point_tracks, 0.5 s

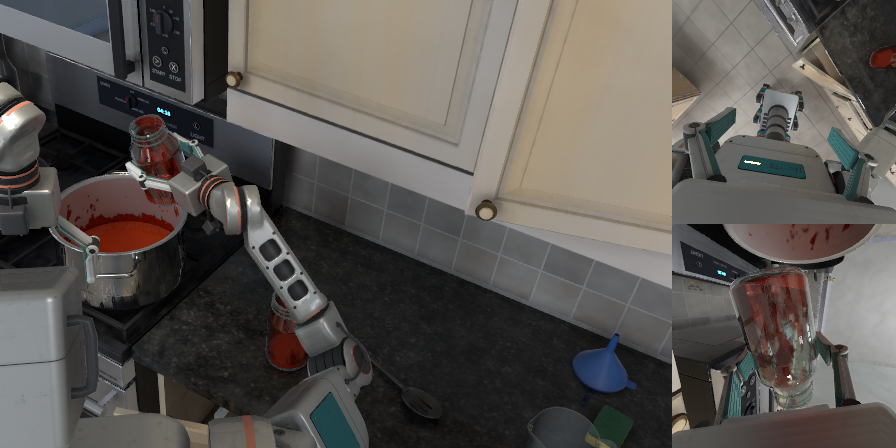R -351 -134 1414, -71 -42 57, -69 57 -44, 95. L -437 83 1055, -10 79 61, 98 -3 20, 144. Camera 2115, 10 -79 -60
0: (191.5, 177.7, 1.346)
1: (178.1, 138.9, 1.440)
2: (130.7, 170.1, 1.389)
10: (20.8, 214.1, 0.983)
11: (93.2, 277.2, 1.072)
12: (-26.7, 282.7, 1.038)

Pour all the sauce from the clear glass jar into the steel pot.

0: (187.6, 174.9, 1.330)
1: (170.1, 138.2, 1.419)
2: (130.4, 164.1, 1.377)
10: (21.6, 213.7, 0.983)
11: (93.8, 276.9, 1.073)
12: (-26.1, 282.3, 1.039)
